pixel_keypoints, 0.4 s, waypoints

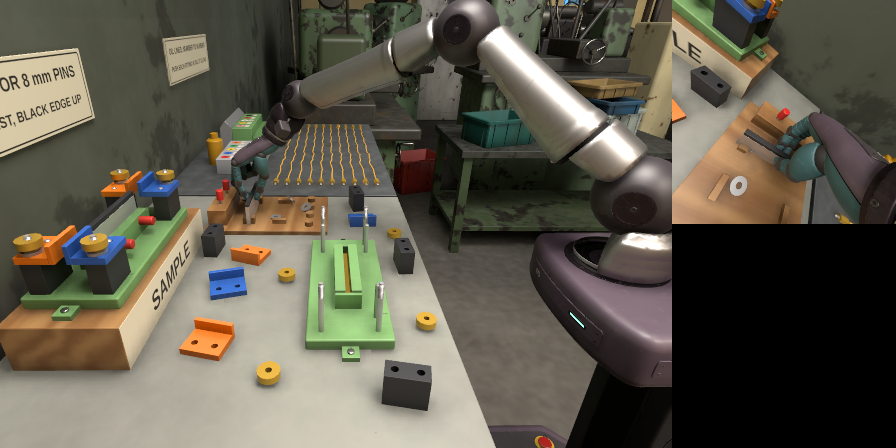R -189 -66 936, -1 90 44, -100 -1 -1, 3, tips 15 37 124, 23 55 125, 7 55 125, -10 40 58, -21 40 53. Base. Camera 408, 1 -90 -44

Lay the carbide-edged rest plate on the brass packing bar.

R411352465422434468414434469t502519493i498490496m498492496r499501499l500500499 B500500500
